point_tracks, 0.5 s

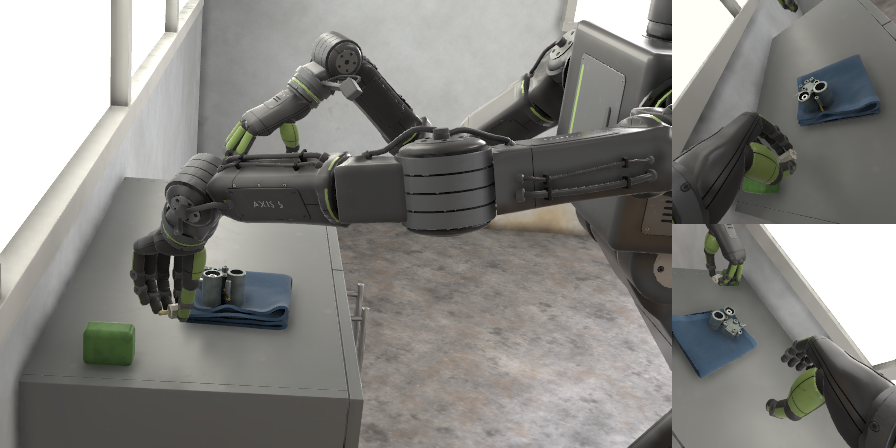R -117 -77 1431, -16 92 37, -90 2 -44, 62, tips 15 8 124, 21 85 125, 4 85 125, -13 86 121, -27 88 110. L -204 105 1174, -9 93 35, 47 35 -81, 13, tips 15 -30 125, 21 -59 126, 4 -59 125, -13 -52 121, -28 -54 109. Camera 594, 9 -93 -35
0: (271.3, 101.3, 1.387)
1: (285.2, 174.6, 1.449)
2: (236.7, 174.5, 1.413)
3: (0.015, 0.008, 0.124)
4: (0.021, 0.085, 0.125)
5: (0.004, 0.085, 0.125)
6: (-0.013, 0.086, 0.121)
7: (-0.027, 0.088, 0.110)
10: (181.2, 217.7, 1.132)
11: (182.2, 309.5, 1.161)
12: (173.9, 298.6, 1.188)
13: (0.015, -0.030, 0.125)
14: (0.021, -0.059, 0.126)
15: (0.004, -0.059, 0.125)
16: (-0.013, -0.052, 0.121)
17: (-0.028, -0.054, 0.109)

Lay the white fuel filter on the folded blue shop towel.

0: (270.8, 101.8, 1.386)
1: (284.9, 175.2, 1.448)
2: (236.2, 175.1, 1.412)
5: (0.004, 0.086, 0.126)
6: (-0.013, 0.086, 0.122)
7: (-0.027, 0.087, 0.110)
10: (181.4, 216.6, 1.132)
11: (181.0, 306.2, 1.166)
12: (176.0, 299.6, 1.182)
13: (0.016, -0.045, 0.121)
14: (0.021, -0.050, 0.123)
15: (0.005, -0.056, 0.124)
16: (-0.013, -0.050, 0.121)
